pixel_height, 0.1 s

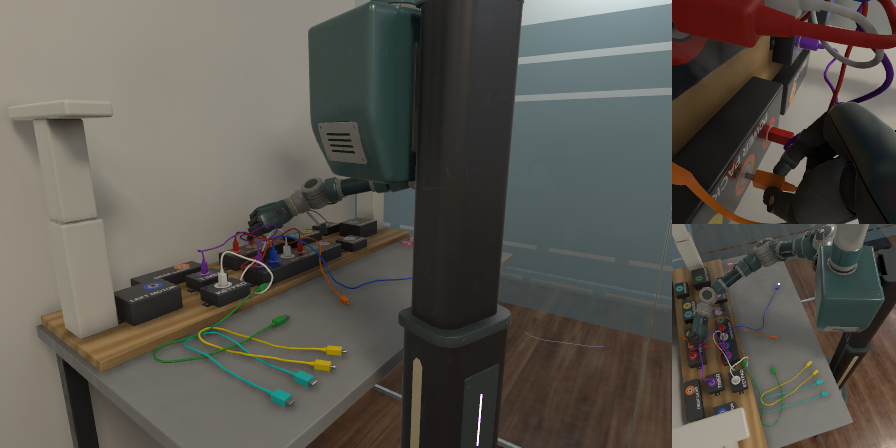R -246 308 1152, -73 54 41, -47 3 -88, 3, tips 16 34 124, 16 58 125, 7 45 65, -10 42 58, -21 41 53. Base. Camera 402, 0 23 97, 100 1 0

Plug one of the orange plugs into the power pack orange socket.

R253235092500500500497t500504499i501495498m500500500r500500500l500500500 B500500500
